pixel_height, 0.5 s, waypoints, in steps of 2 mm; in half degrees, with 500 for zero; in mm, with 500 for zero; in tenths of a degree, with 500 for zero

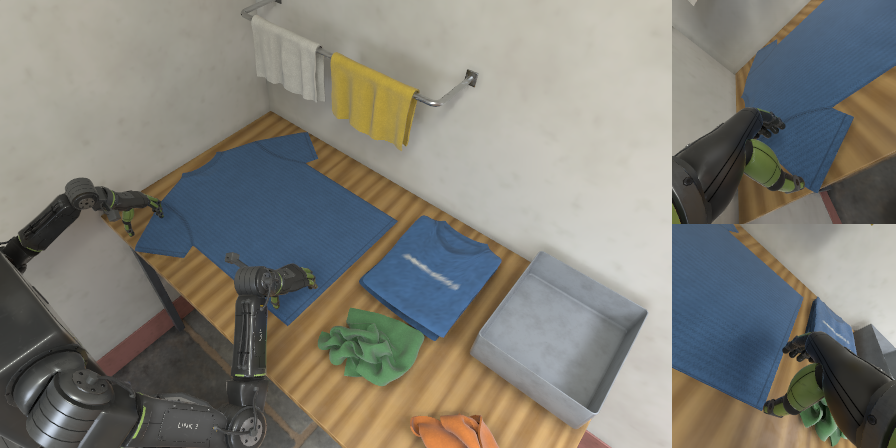R -122 1033 638, 0 100 2, 67 -2 75, 83, tips 15 -1 124, 21 96 126, 4 97 125, -12 96 122, -28 98 105. L -568 1039 882, 1 100 -1, -66 0 -75, 83, tips 15 1 124, 21 -96 126, 4 -96 125, -12 -96 122, -28 -98 105. Base. Camera 1924, 0 76 65, 100 0 0

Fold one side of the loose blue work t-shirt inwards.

R291298429501500499483t500509500i500492500m500490500r500492500l500491504 L148229426500500500483t500491500i500508500m500510500r500508500l501509504 B500500500
